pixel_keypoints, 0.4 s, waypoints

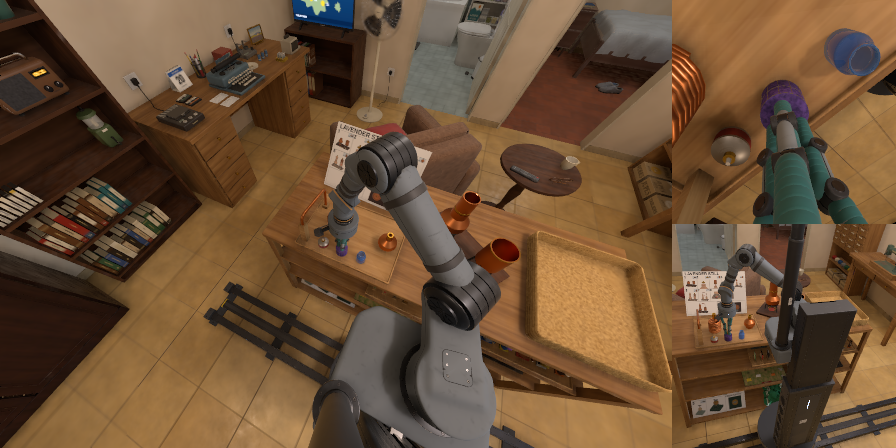R 24 84 886, 0 53 85, 90 36 -23, 13. Base. Camera 1660, 0 -53 -85

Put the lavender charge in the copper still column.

R533474386525502399531505401 B500500500
